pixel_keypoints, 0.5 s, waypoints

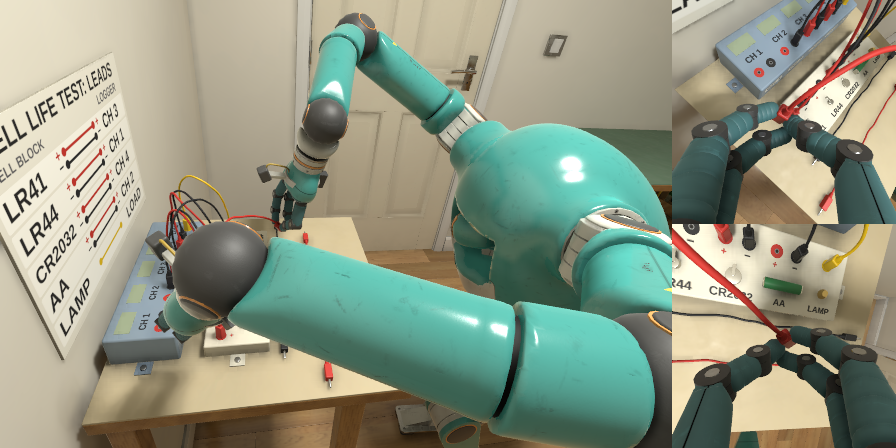R -105 -3 740, -37 69 62, -35 -72 60, 0, tips 0 -8 144, 12 13 147, -12 0 143. L -179 112 484, -39 33 86, 64 -56 52, 0, tips 0 8 145, 12 -12 147, -12 1 143. Base. Camera 526, 8 -83 -55

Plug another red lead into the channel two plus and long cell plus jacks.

R478435477443513435444504443t500509496i500483493m500497499 L345595575347606560335621562t500490496i500518492m500502499 B500500500
